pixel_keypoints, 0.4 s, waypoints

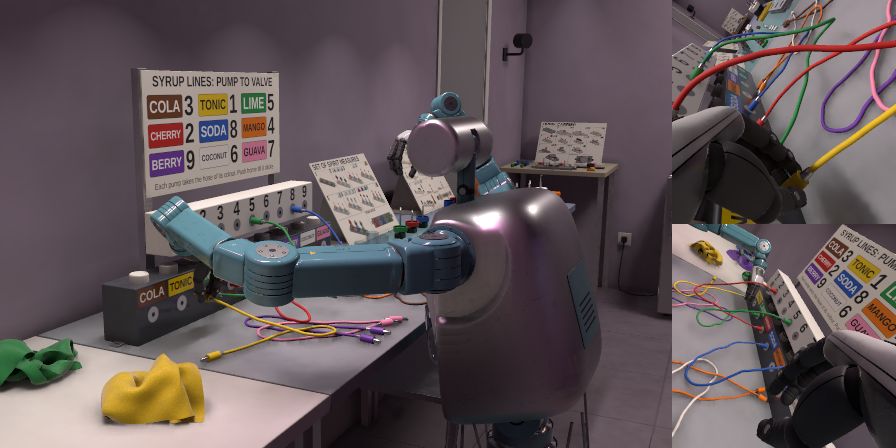R 186 -141 2071, -16 99 6, -87 -11 -47, 25, tips 15 27 125, 24 66 125, 6 67 126. L -276 150 1644, -12 94 33, -45 25 -86, 10, tips 15 -34 124, 23 -58 125, 7 -59 125. Base. Camera 520, 0 -98 -18

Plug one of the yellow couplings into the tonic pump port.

R575354500574422499562418501t500500500i500500500m500499500 L372526500367606502372602497t504470487i497515494m498516492 B500500500
